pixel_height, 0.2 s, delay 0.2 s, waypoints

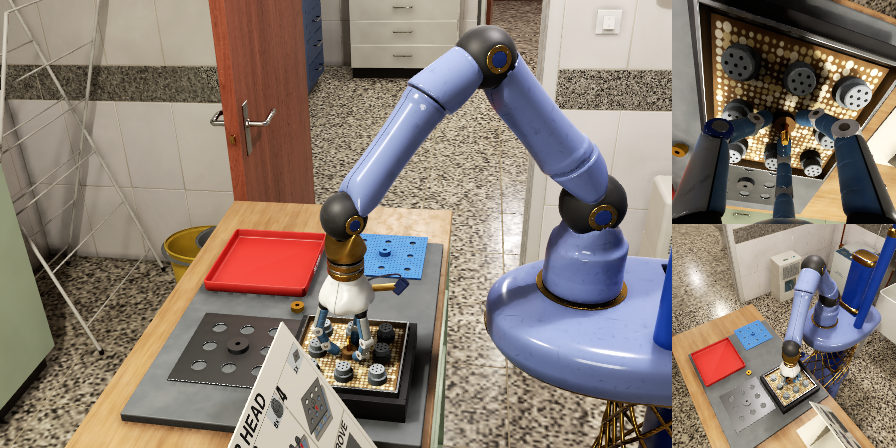R -13 764 965, -1 100 0, -44 0 -90, 31, tips 0 -24 147, 21 12 147, -20 12 147. Base. Camera 841, -2 48 88, 100 5 0

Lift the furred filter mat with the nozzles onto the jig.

R348347073500500500476t500509500i497499499m508495500 B500500500
